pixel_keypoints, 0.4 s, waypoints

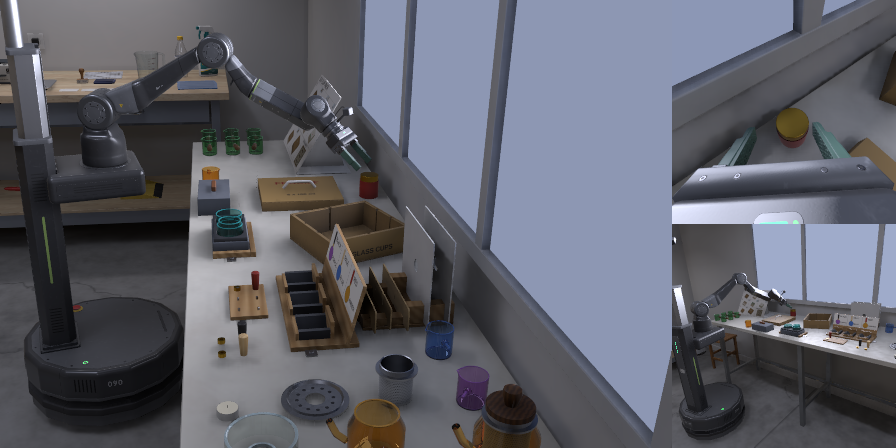R 82 -194 2310, 67 74 -2, -40 33 -85, 80. Base. Camera 784, 2 -93 -37

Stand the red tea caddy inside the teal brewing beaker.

R498366496 B500500500
